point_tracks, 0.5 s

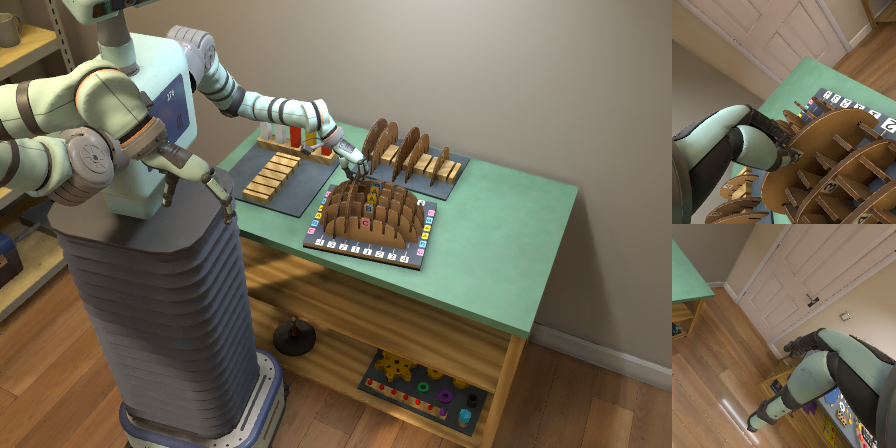R -201 -24 911, 0 75 67, 96 18 -21, 81, tips 13 -10 103, 18 89 104, 3 90 105. L 50 -119 1673, 11 74 66, -93 -16 34, 0, tips 13 -35 104, 17 -48 105, 2 -47 106. Base. Camera 1190, 0 -74 -67
0: (183.4, 137.3, 0.831)
1: (165.3, 200.3, 0.922)
2: (228.7, 212.7, 0.901)
3: (0.013, -0.010, 0.103)
4: (0.018, 0.089, 0.104)
5: (0.003, 0.090, 0.105)
10: (349.4, 140.9, 1.594)
11: (350.1, 177.8, 1.677)
12: (357.2, 178.8, 1.670)
13: (0.013, -0.035, 0.104)
14: (0.017, -0.048, 0.105)
15: (0.002, -0.047, 0.106)
base: (0.000, 0.000, 0.000)

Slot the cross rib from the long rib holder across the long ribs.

0: (183.6, 137.3, 0.831)
1: (165.6, 200.3, 0.922)
2: (229.0, 212.6, 0.901)
10: (349.0, 154.1, 1.622)
11: (349.7, 189.7, 1.704)
12: (356.6, 190.8, 1.697)
13: (0.014, -0.042, 0.101)
14: (0.017, -0.040, 0.102)
15: (0.004, -0.047, 0.105)
